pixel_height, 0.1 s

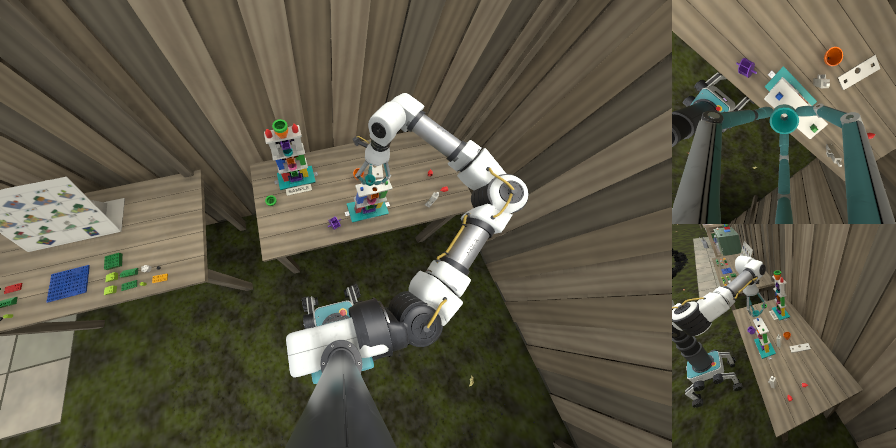R 132 766 481, -1 100 1, 88 1 48, 39, tips 0 -25 198, 23 14 199, -22 13 199. Base. Camera 1081, 0 93 36, 100 0 0

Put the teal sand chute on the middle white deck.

R375182284500504499485t500515496i479488493m521488492 B500500500
